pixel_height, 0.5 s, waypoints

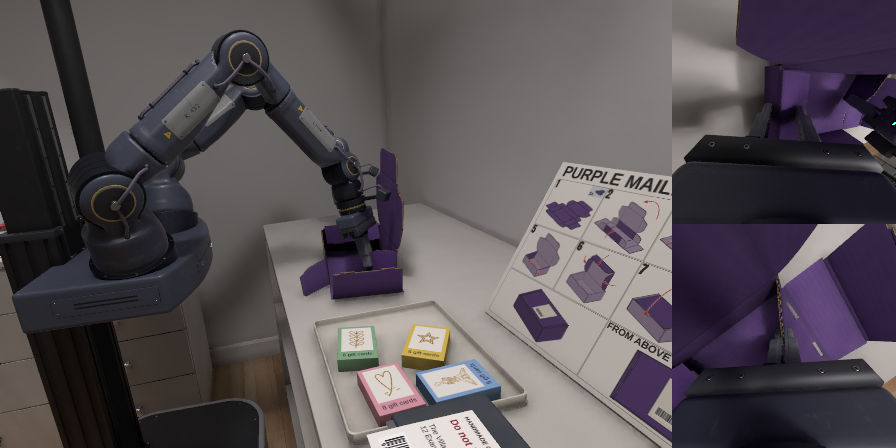R 47 349 885, 21 97 -13, -44 -3 -90, 2. L 33 320 1068, 18 91 -37, 4 -38 -92, 34. Base. Camera 387, -2 28 96, 100 8 0

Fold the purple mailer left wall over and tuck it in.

R367260038501500499498 L358234043542494473488 B500500500
